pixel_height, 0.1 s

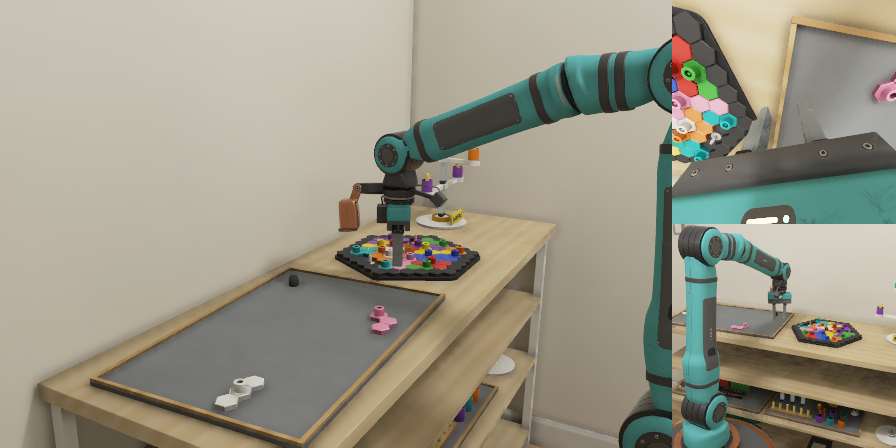R 131 432 1322, 0 100 0, -9 0 -100, 36. Camera 511, 0 26 97, 100 0 0

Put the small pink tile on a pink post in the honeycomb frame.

R391265082499482501500
